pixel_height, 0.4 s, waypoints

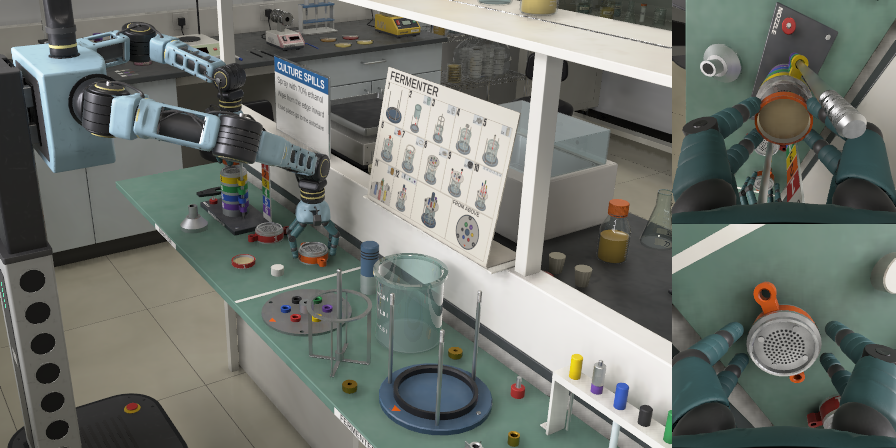R -59 897 1870, 0 100 0, -99 0 -17, 77, tips 18 -46 131, 19 47 131, -19 47 131, -19 -47 131. L -284 748 2140, -1 100 0, 63 1 78, 41, tips 19 28 130, 19 -29 131, -19 -29 131, -19 28 131. Base. Camera 925, 0 41 91, 100 0 0

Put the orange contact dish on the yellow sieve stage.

R312249026500500500500t500500500i500500500m500500500r500500500 L232164153500501499485t500488497i500519494m500520494r500481494 B500500500
